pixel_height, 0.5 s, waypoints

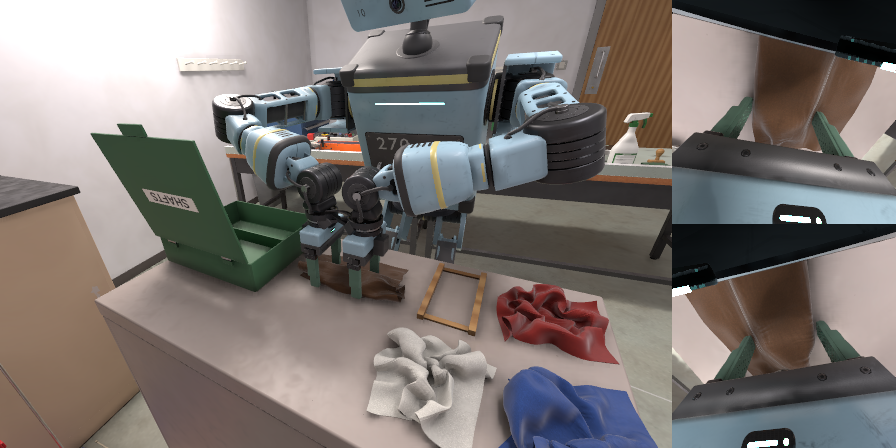R -42 401 587, 0 100 0, -47 0 -88, 87. L 45 401 542, 0 100 0, 49 0 87, 84. Base. Camera 420, -2 44 90, 100 5 0

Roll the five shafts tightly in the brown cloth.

R332257055500501500507 L375267053
